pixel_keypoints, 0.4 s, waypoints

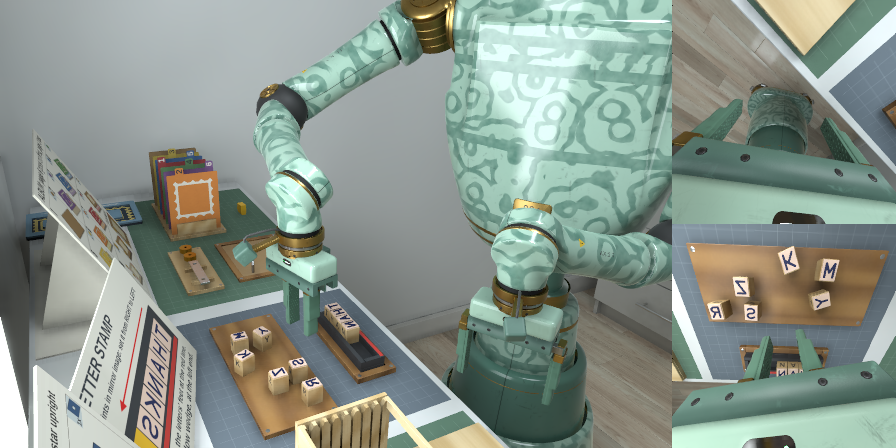R -52 146 836, -1 92 39, -67 -30 68, 33. L 237 216 777, -2 92 39, -84 -23 49, 110. Base. Camera 1315, 2 -92 -39

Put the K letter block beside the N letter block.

R429545474427669466435640482 B500500500
